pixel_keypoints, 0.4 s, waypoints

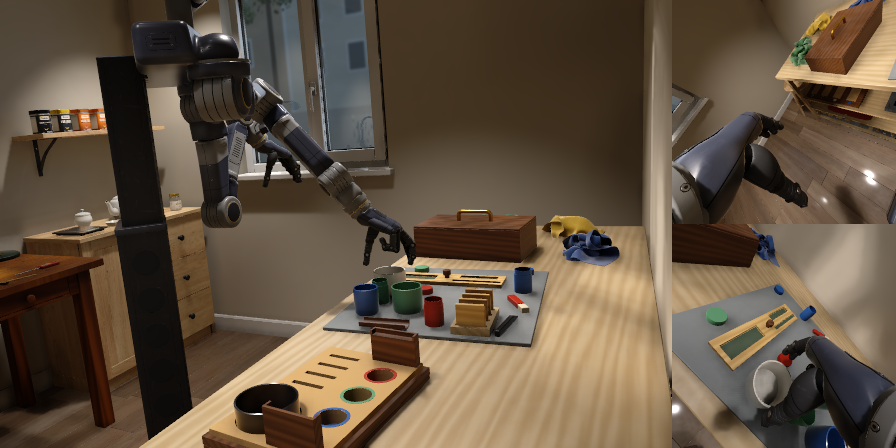R 129 88 1381, 8 98 18, 98 -5 -17, 94, tips 15 -8 124, 24 101 125, 7 101 125, -10 40 66, -21 39 60. L -170 -136 1768, 9 98 18, -84 17 -52, 96, tips 15 12 123, 21 -106 124, 4 -106 125, -13 -107 122, -28 -104 102. Base. Camera 432, -9 -98 -18

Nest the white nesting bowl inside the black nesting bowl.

R548483499527555500576552499t500500500i500500500m500500500r500500500l501500500 L442378500 B500500500
